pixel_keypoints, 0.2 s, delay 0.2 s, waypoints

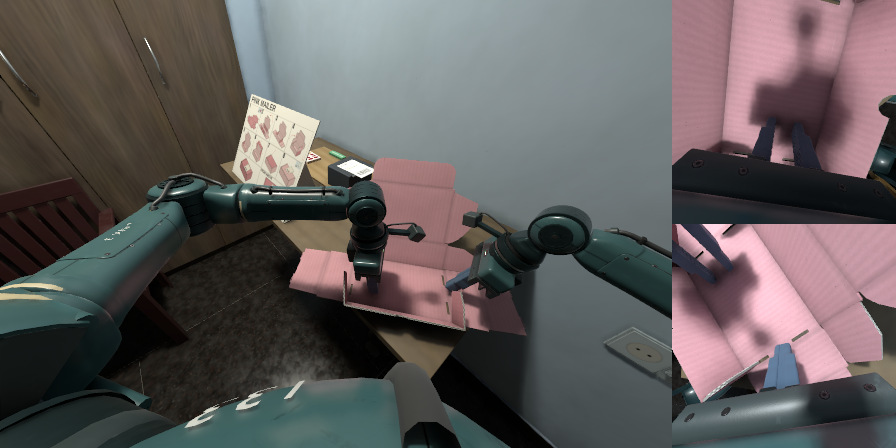R 250 131 477, -36 59 72, 55 -49 67, 0. L 85 129 498, 17 78 61, -26 63 -73, 24. Base. Camera 439, 0 -76 -65

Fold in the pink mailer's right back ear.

R710542532649582527649570535 L532532516535604508538576517 B500500500
